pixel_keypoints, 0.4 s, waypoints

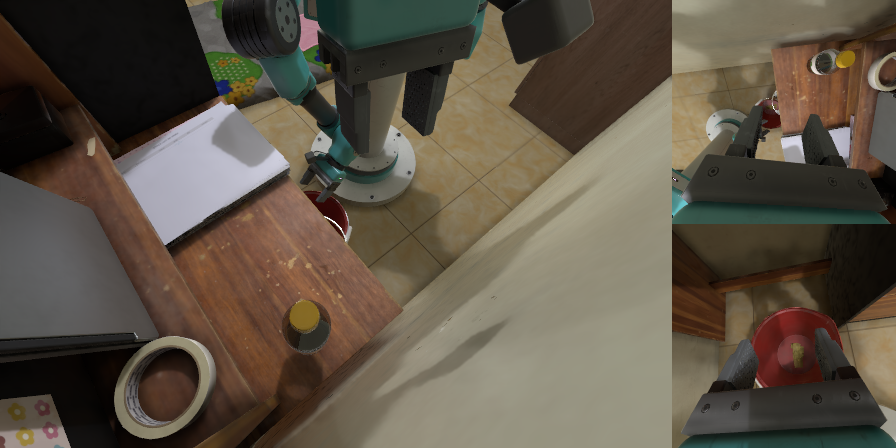R -69 -107 935, -61 71 37, -64 -71 30, 70. L 44 -88 259, 6 66 75, -93 31 -20, 50. Camera 1280, 6 -43 -90

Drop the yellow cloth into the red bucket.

R504388470490450471471420472 L565100500512361500585332500
